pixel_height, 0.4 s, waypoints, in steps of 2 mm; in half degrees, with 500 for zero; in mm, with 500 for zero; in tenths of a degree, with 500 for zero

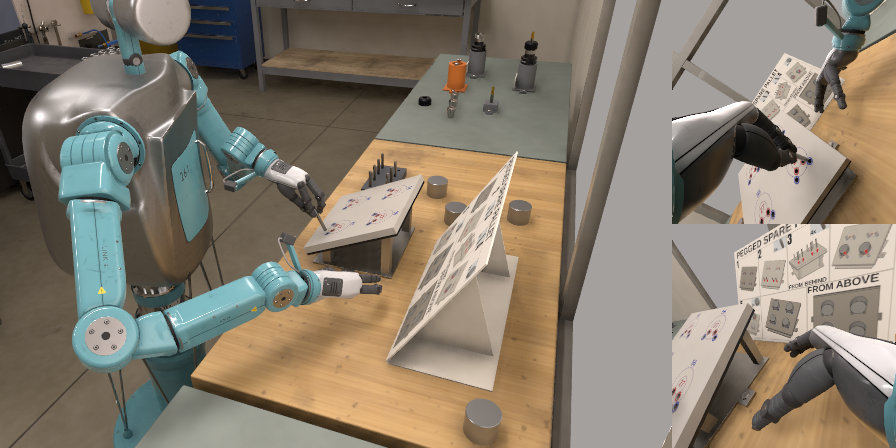R 9 703 903, 15 53 83, 97 6 -21, 96, tips 15 -12 123, 21 106 124, 4 106 125. L -67 633 1057, 50 86 -10, -70 47 54, 0, tips 14 -38 125, 21 -47 124, 4 -54 126. Base. Camera 1620, -1 53 85, 100 3 0

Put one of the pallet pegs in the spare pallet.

R348277459500500500500 L312212492500500501500t501492498i499501500m500504499 B500500500
